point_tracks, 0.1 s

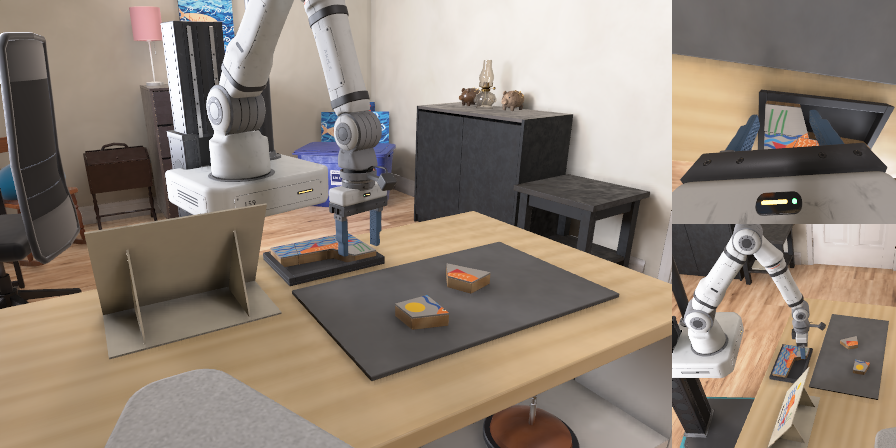R 47 40 985, 3 95 32, -78 22 -58, 73. Base. Camera 1179, -3 -95 -33
0: (357.5, 184.6, 0.947)
1: (375.5, 237.6, 1.012)
2: (340.4, 249.0, 0.958)
base: (0.000, 0.000, 0.000)

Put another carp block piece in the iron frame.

0: (359.7, 170.8, 0.925)
1: (379.4, 226.3, 0.987)
2: (340.8, 236.2, 0.940)
